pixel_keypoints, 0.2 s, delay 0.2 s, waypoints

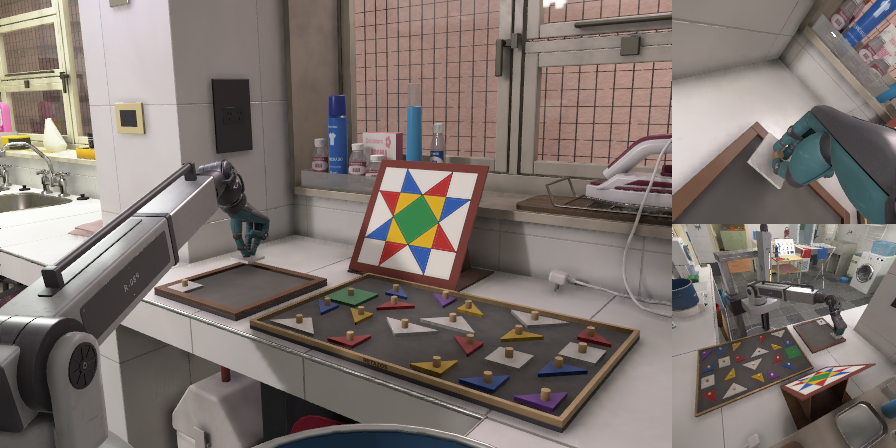R -218 65 1496, 3 98 22, 51 -20 84, 5, tips 14 36 122, 24 57 122, 6 55 123, -8 29 70, -17 31 63. Base. Camera 1307, -3 -98 -21

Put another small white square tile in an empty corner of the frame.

R405469504406541506410538502t501505498i499497499m500499500r499500499l501500501 B500500500
